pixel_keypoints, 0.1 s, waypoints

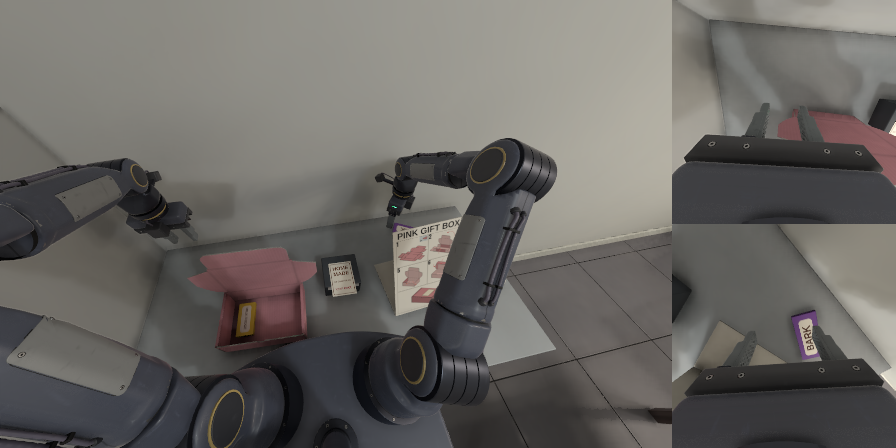R 216 -27 833, 0 62 79, 51 -68 54, 80. L -410 36 603, -2 53 85, 98 -14 11, 40. Base. Camera 761, 0 -62 -79

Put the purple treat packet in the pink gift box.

R584451513573499510577472513 L319480501360516501336521501 B500500500
